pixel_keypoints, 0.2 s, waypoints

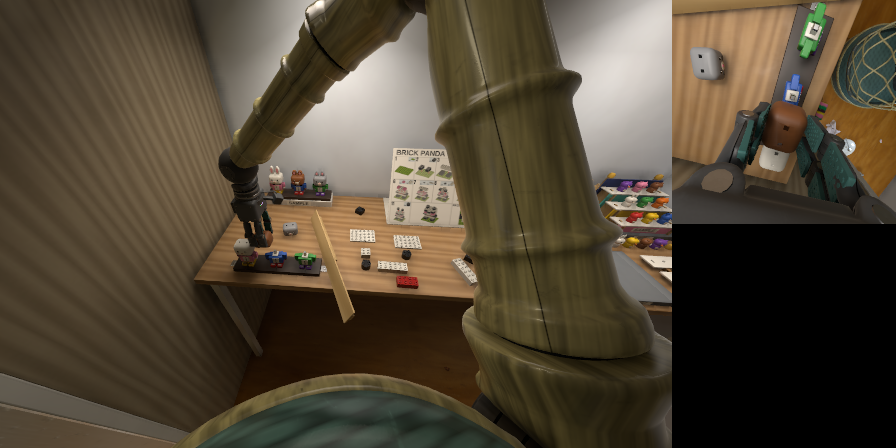R -228 34 680, 0 75 67, -7 66 -74, 45. Base. Head -16 41. Camera 1377, 0 -75 -66

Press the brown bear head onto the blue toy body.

R417475512429512503423531517 B500500500 E501500
